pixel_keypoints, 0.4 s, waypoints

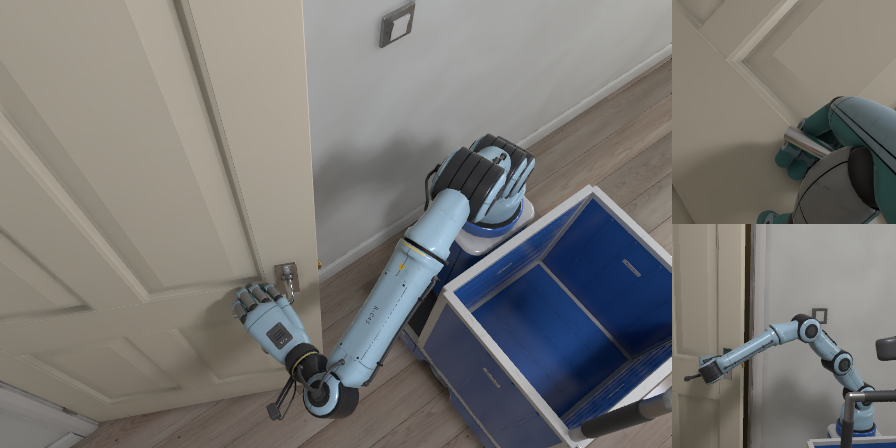R -166 184 1161, -32 -11 94, -58 -76 -29, 44, tips 18 26 148, 25 91 149, 5 86 149, -14 83 144, -32 87 130. Camera 2071, 1 -46 -89

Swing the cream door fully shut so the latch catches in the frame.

R425599562433579554422567565t501514496i500487499m500495499r499501500l499500500
